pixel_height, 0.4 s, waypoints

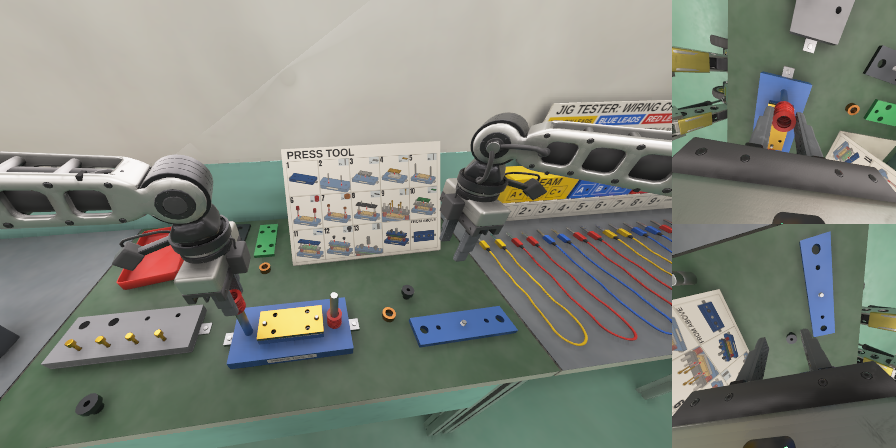R 233 319 332, 0 100 0, 12 0 -99, 46. L -173 337 223, 0 100 0, -12 0 99, 29. Base. Camera 476, 0 62 78, 100 0 0

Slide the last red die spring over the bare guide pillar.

R452244158 L240314086500500500471 B500500500
